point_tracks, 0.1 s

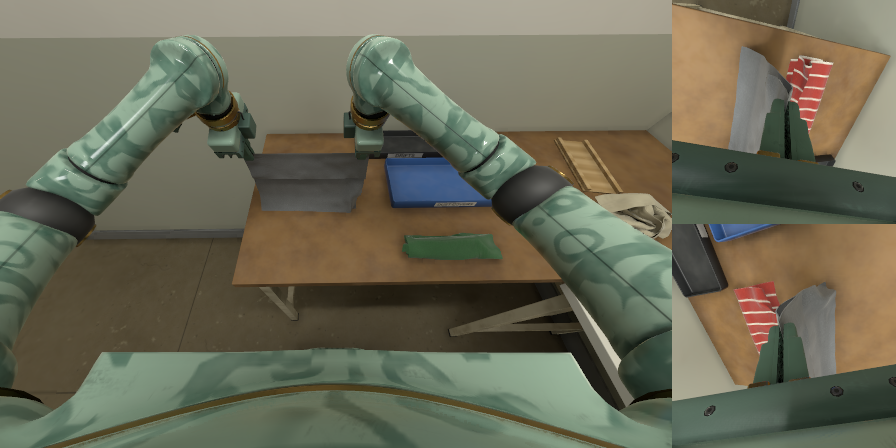R 60 -165 518, 0 24 97, 2 97 -24, 2. L -203 -162 517, -1 25 97, -1 -97 25, 2. Base. Head 0 58. Camera 546, 0 -53 -85
0: (368.1, 115.0, 0.401)
1: (360.6, 147.4, 0.520)
2: (361.0, 156.1, 0.515)
10: (222.1, 115.9, 0.401)
11: (247.7, 148.5, 0.520)
12: (246.8, 157.1, 0.514)
base: (0.000, 0.000, 0.000)
head: (0.002, 1.012)

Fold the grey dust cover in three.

0: (371.8, 106.4, 0.360)
1: (362.8, 145.5, 0.478)
2: (363.4, 154.9, 0.472)
10: (209.4, 108.4, 0.359)
11: (240.3, 147.1, 0.477)
12: (239.2, 156.3, 0.471)
head: (0.003, 1.012)
